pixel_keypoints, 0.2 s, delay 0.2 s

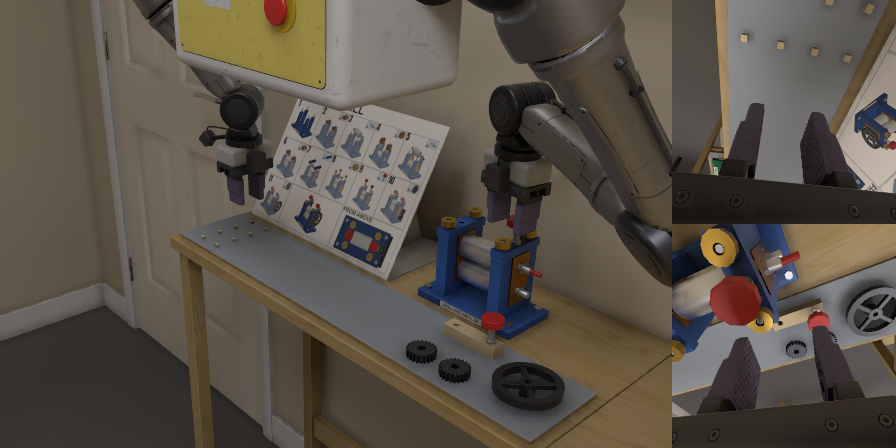R 267 -7 1184, 0 91 40, 51 35 -79, 47. L -173 -58 1503, 0 92 40, 75 -26 61, 34. Base. Camera 668, 1 -92 -40

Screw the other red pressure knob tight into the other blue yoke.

R671448481642552471685567492 L408365500 B500500500
